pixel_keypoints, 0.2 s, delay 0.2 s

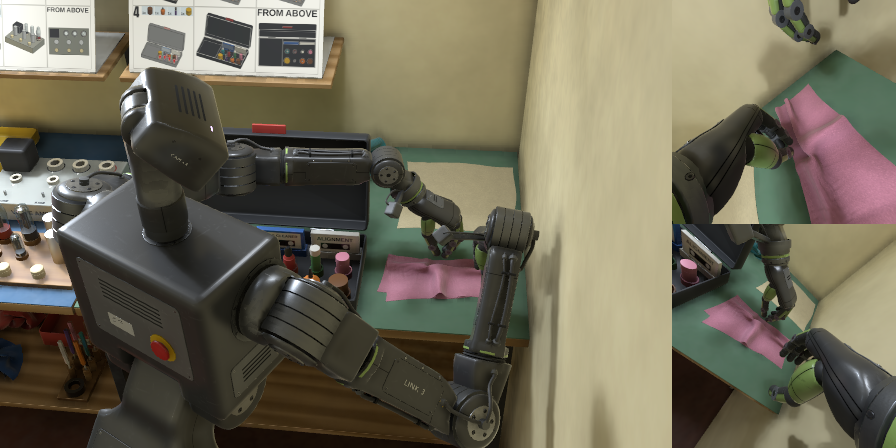R 266 93 1472, 4 77 64, 4 -64 77, 49, tips 14 15 125, 21 79 125, 4 79 126, -12 80 122, -28 82 110. L 213 54 1653, 8 78 62, -99 -2 14, 1, tips 15 -39 125, 21 -55 126, 4 -55 125, -13 -55 121, -28 -58 110. Base. Camera 1953, -4 -77 -63

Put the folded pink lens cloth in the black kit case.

R650499500647597499643555502t500500500i500500500m500499500r500499500l500500500 L582468486570538487593539485t500515500i500484500m500486500r500484500l500486500 B500500500
